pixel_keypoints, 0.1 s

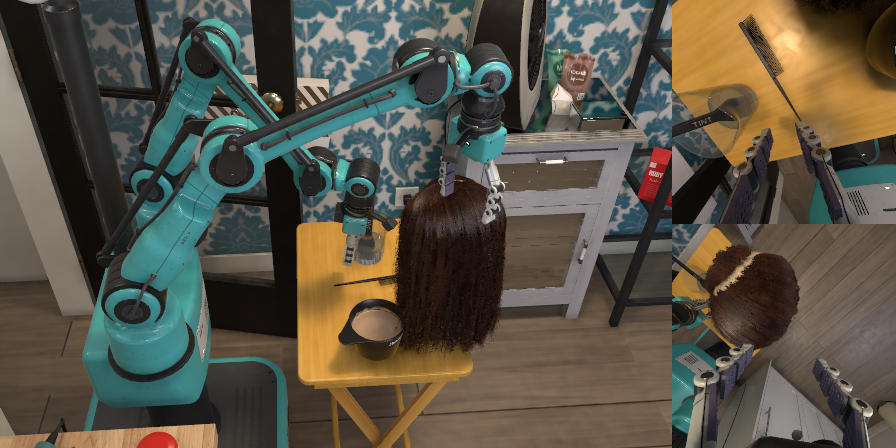R 233 -40 1217, 1 76 64, 62 51 -61, 87. L 32 65 1632, -9 63 77, -13 76 -64, 36. Camera 1209, 0 -76 -65

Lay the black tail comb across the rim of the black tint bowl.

R638380500 L518492510517560502515535504
